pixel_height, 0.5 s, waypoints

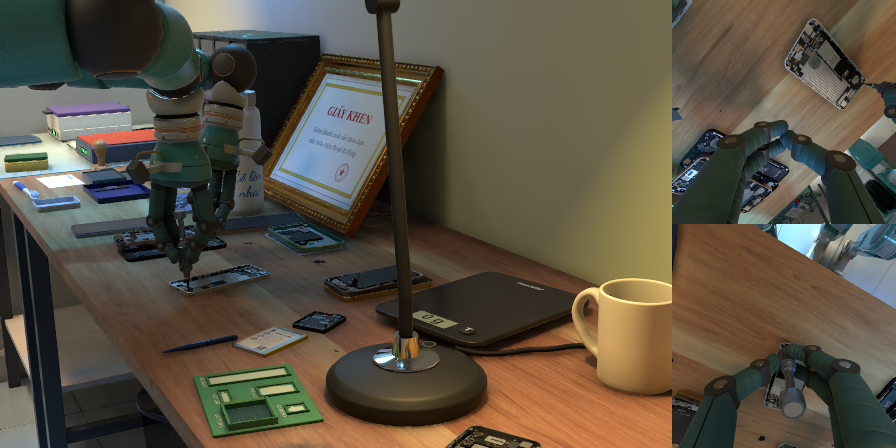R -204 327 1168, 0 100 0, -83 1 56, 4, tips 0 -11 145, 12 10 146, -12 11 145. L -202 335 1324, -20 95 -24, -33 -29 -90, 0, tips 0 4 144, 12 -4 146, -12 -5 146. Base. Camera 391, -1 25 97, 100 2 0

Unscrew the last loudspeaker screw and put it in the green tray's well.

R185248066500500500496t500520489i500483492m500483492 L204225056t500499500i500501500m500500500 B500500500
